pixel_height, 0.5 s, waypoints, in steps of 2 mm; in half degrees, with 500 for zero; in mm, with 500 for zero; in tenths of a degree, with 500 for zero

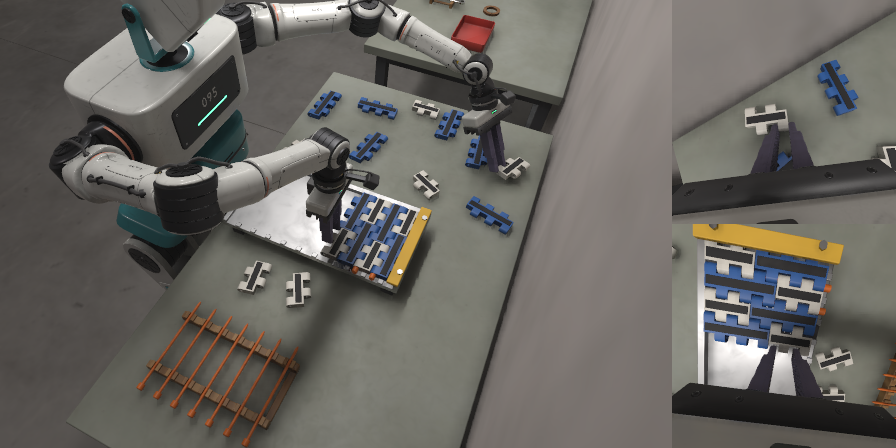R -14 892 639, 0 100 0, -41 0 -91, 29. L 420 940 887, 33 86 -38, -76 1 -65, 18. Base. Camera 1827, 0 80 59, 100 0 0

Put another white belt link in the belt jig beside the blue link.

R316255477500465501500 L460165459499489501482 B500500500
